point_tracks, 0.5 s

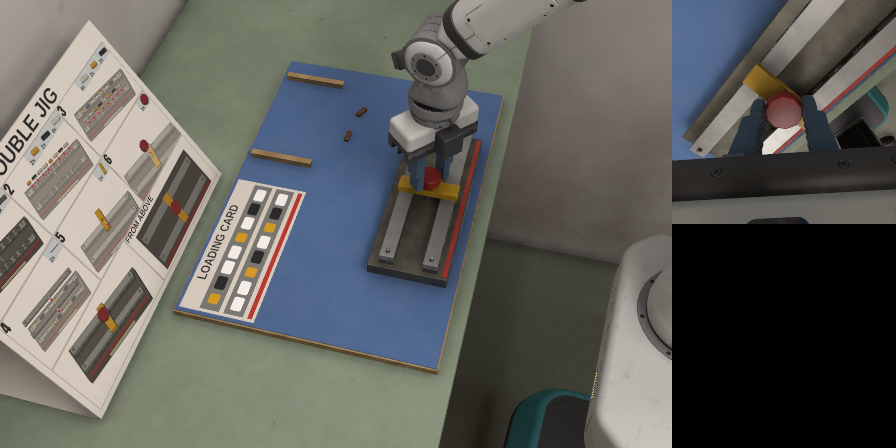R 129 -68 1227, 3 63 78, 86 -42 30, 32. Camera 991, -3 -63 -77
0: (433.8, 111.0, 1.134)
1: (413.0, 181.5, 1.220)
2: (444.0, 166.5, 1.235)

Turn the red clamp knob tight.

0: (434.0, 111.3, 1.134)
1: (422.3, 171.8, 1.231)
2: (435.0, 177.3, 1.224)
